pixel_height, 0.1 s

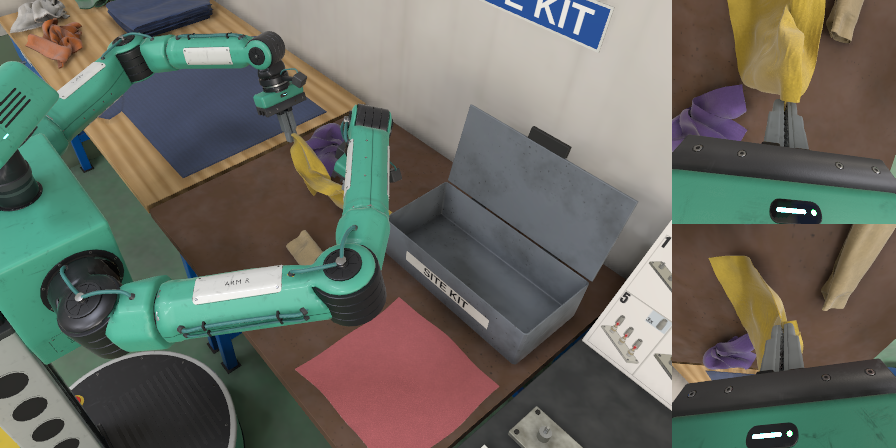R 11 839 940, -19 95 24, -58 8 -81, 2. L -124 823 1105, 22 94 -26, -79 1 -62, 2. Base. Camera 1012, -1 71 70, 100 2 0

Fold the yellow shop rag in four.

R343170214503511508498 L285120226495500497503 B500500500
